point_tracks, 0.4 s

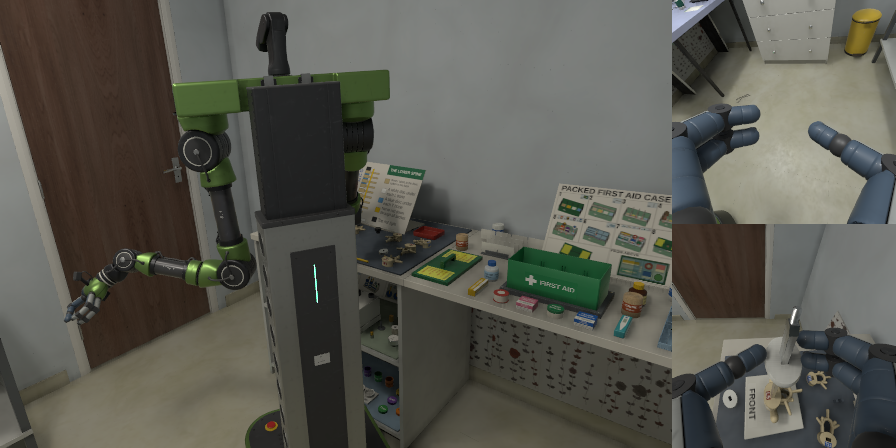R -174 -234 2031, -50 24 83, 70 -45 55, 28, tips 0 -24 130, 12 20 130, -12 22 131. L -775 286 1316, -32 73 -60, -81 11 58, 42, tips 0 30 129, 12 -29 131, -12 -29 130. Base. Camera 1507, -6 -95 -32
0: (308.3, 161.5, 1.931)
1: (292.3, 173.0, 2.018)
2: (300.3, 168.9, 2.044)
3: (0.000, -0.024, 0.130)
4: (0.012, 0.020, 0.130)
5: (-0.012, 0.022, 0.131)
10: (95.8, 287.5, 1.388)
11: (64.5, 321.0, 1.334)
12: (74.5, 321.2, 1.298)
13: (0.000, 0.030, 0.129)
14: (0.012, -0.029, 0.131)
15: (-0.012, -0.029, 0.130)
base: (0.000, 0.000, 0.000)

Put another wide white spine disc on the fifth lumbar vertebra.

0: (309.6, 177.4, 1.953)
1: (295.1, 187.4, 2.044)
2: (300.4, 184.5, 2.062)
3: (0.000, -0.021, 0.129)
5: (-0.012, 0.017, 0.130)
10: (95.8, 287.5, 1.388)
11: (64.5, 321.0, 1.334)
12: (74.5, 321.3, 1.298)
13: (0.000, 0.031, 0.129)
15: (-0.012, -0.030, 0.130)
